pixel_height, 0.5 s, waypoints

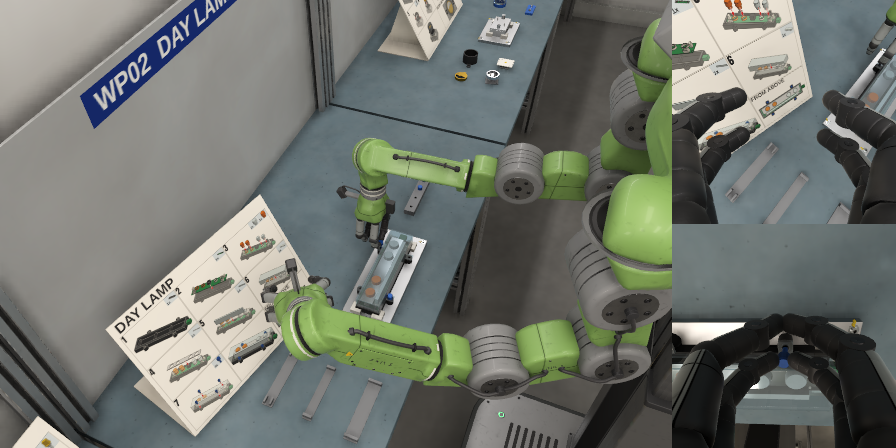R 37 1110 972, -1 100 -5, 41 4 91, 0, tips 18 -6 145, 18 5 145, -18 10 146, -18 -12 146. L -124 932 679, -20 65 74, 97 0 26, 60, tips 18 38 147, 18 -38 147, -18 -38 146, -18 38 146. Base. Camera 1172, -4 74 68, 100 5 0

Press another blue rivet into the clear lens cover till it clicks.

R372240049502500500500t500507497i500488495m500485493r500515493 L294293240500500500501t500500500i500500500m500500500r500500500 B500500500
